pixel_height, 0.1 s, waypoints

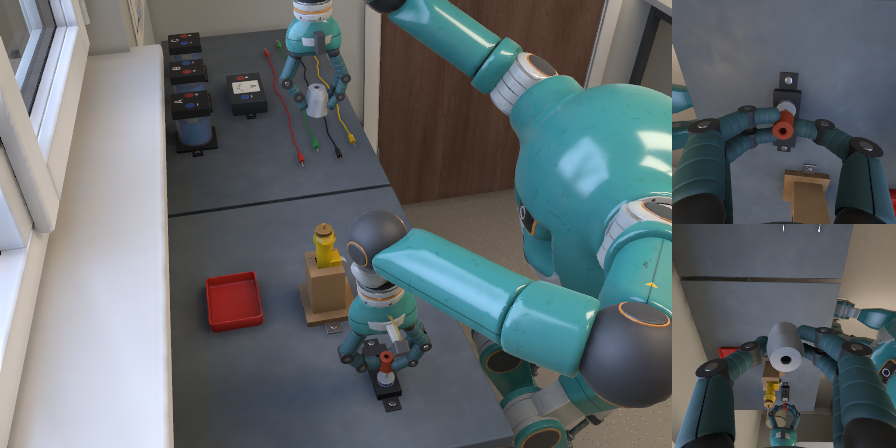R -43 529 1001, 0 100 0, 96 0 28, 28, tips 0 -23 145, 12 22 146, -12 22 147. L 60 731 592, 8 100 1, -97 8 -21, 11, tips 0 16 129, 12 -12 131, -12 -12 131. Base. Camera 779, -1 63 78, 100 2 0

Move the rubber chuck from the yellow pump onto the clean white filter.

R315098250500500500485t500515495i500489497m500487496 L385367039500500502489t500497498i500503498m500503498 B499500500
